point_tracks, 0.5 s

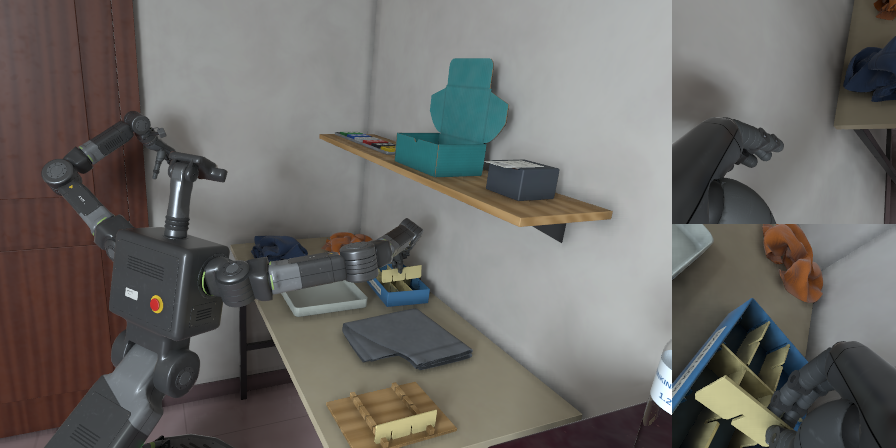R 224 160 1693, 17 88 45, -28 -39 88, 0, tips 15 39 124, 23 53 125, 6 54 125, -10 43 56, -22 42 50. L -633 -189 1790, -5 95 31, -51 24 -83, 96, tips 15 12 123, 21 -106 124, 4 -106 125, -13 -107 122, -28 -104 102. Base. Camera 1566, 5 -95 -31
0: (393.9, 239.0, 1.640)
1: (399.0, 269.4, 1.685)
2: (396.8, 266.7, 1.702)
3: (0.015, 0.039, 0.124)
4: (0.023, 0.053, 0.125)
5: (0.006, 0.054, 0.125)
6: (-0.010, 0.043, 0.056)
7: (-0.022, 0.042, 0.050)
10: (164.8, 140.7, 1.753)
11: (154.1, 175.1, 1.742)
12: (178.8, 170.4, 1.838)
13: (0.015, 0.012, 0.123)
14: (0.021, -0.106, 0.124)
15: (0.004, -0.106, 0.125)
16: (-0.013, -0.107, 0.122)
17: (-0.028, -0.104, 0.102)
base: (0.000, 0.000, 0.000)

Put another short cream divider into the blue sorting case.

0: (393.1, 242.8, 1.642)
1: (398.0, 273.0, 1.688)
2: (395.8, 270.2, 1.705)
3: (0.015, 0.047, 0.121)
4: (0.022, 0.048, 0.123)
5: (0.006, 0.050, 0.123)
7: (-0.021, 0.041, 0.051)
10: (164.8, 140.7, 1.753)
11: (154.0, 175.1, 1.742)
12: (178.8, 170.4, 1.838)
